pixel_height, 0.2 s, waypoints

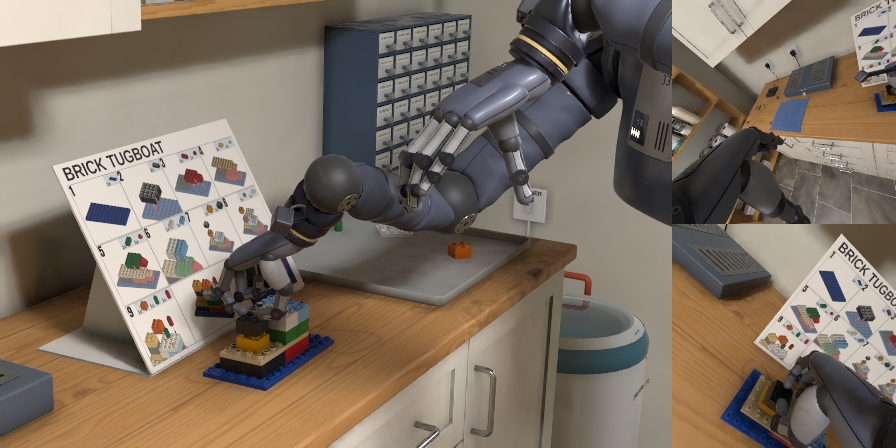R -98 520 1388, 0 100 0, -91 0 42, 8, tips 18 31 106, 18 63 107, 7 45 63, -10 43 56, -22 42 51. L 133 261 1056, 0 100 0, 98 0 20, 96, tips 15 12 123, 21 -106 124, 4 -106 125, -13 -107 122, -28 -104 102. Camera 589, 1 27 96, 100 -2 0

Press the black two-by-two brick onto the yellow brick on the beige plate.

R253318073501500501492t500505498i501494498m500500500r500500500l501499501 L466194328
